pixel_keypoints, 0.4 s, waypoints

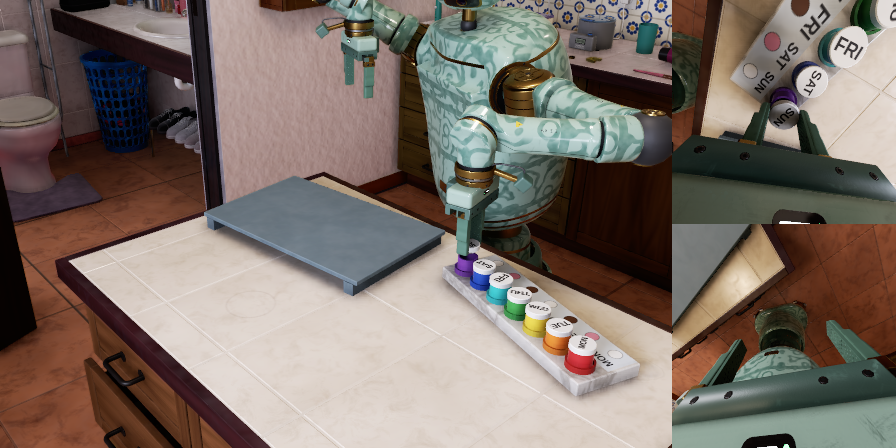R 53 -325 1727, 1 90 45, -34 -42 84, 110. L 239 34 1315, 1 89 45, -60 37 -71, 38. Base. Camera 701, -1 -90 -44

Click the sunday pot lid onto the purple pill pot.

R522216500 L635453508624552509638534506 B500500500
